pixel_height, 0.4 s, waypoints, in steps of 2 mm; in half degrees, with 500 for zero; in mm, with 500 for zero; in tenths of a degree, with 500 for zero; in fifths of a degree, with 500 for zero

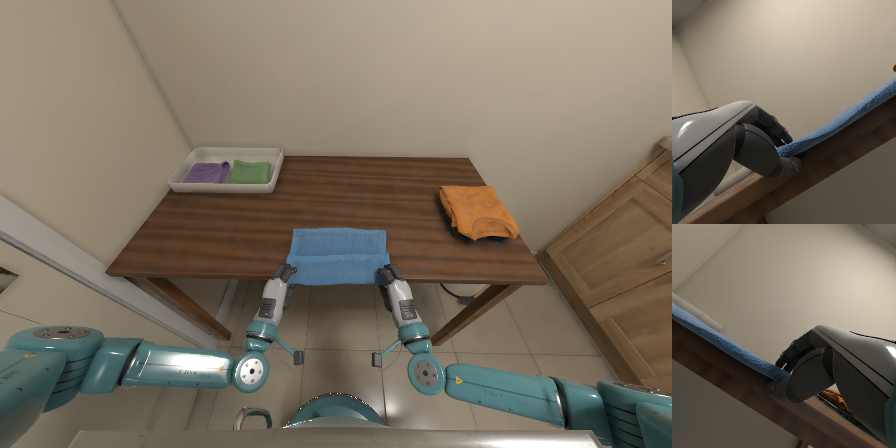R 122 540 282, -21 56 80, 0 -82 58, 23, tips 15 27 124, 21 65 125, 4 66 125. L -116 540 286, 20 56 80, 1 82 -58, 23, tips 15 -27 124, 21 -65 125, 4 -65 125. Base. Head 0 49. Camera 1353, 0 75 66, 100 0 0

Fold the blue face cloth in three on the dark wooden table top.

R381280405500500500484t500509500i500491500m500491500 L291278405500500500483t500490500i500509500m500508500 B500500500 E501500
